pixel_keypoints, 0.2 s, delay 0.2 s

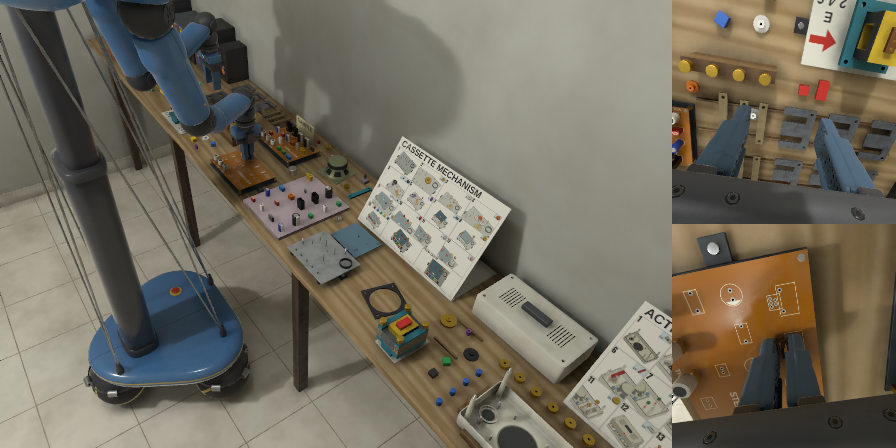R -318 -246 1853, -5 75 66, 81 -36 47, 11. L -464 -533 1940, -5 76 65, -57 -55 60, 60. Base. Camera 1068, 4 -76 -65

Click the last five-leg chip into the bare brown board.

R409352498407398497416392500 L373242500 B500500500
